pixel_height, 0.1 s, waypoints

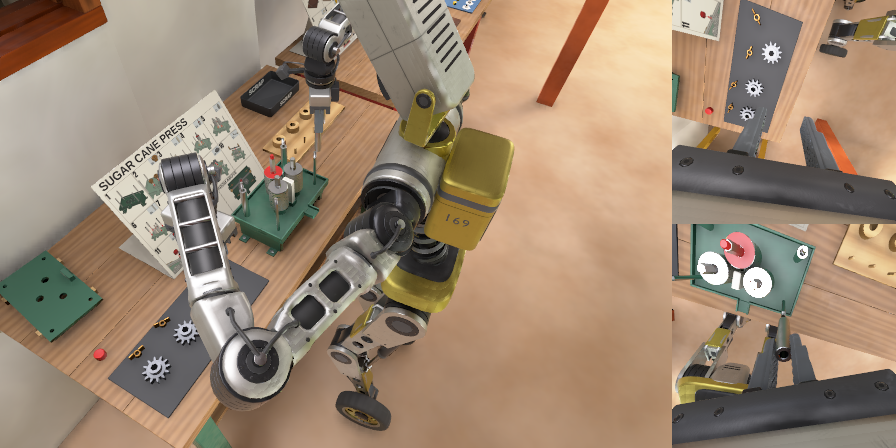R -9 689 846, 0 100 0, -5 0 100, 16. L -198 668 436, 0 100 0, 92 0 -40, 42. Base. Camera 975, 4 79 61, 100 -5 0

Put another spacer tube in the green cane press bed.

R315125281500500500484 L210255307500500499500 B500500500
